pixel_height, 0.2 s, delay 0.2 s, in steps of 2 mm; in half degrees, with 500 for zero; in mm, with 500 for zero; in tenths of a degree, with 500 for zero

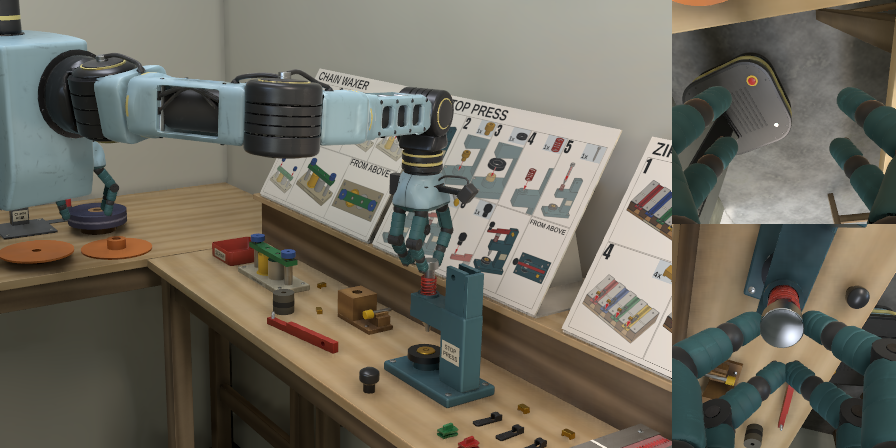R 127 448 1415, 0 100 1, -62 1 -78, 20, tips 18 -19 131, 19 17 131, -19 6 130, -19 -5 130. L -479 493 1858, 0 100 1, 92 0 39, 62, tips 19 39 131, 19 -39 131, -19 -39 131, -19 40 131. Base. Camera 1432, 0 27 96, 100 -1 0

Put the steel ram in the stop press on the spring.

R418264487500500500485t500509497i500486494m500487493r500514493 L084208470500500500501t500500500i500500500m500500500r500500500
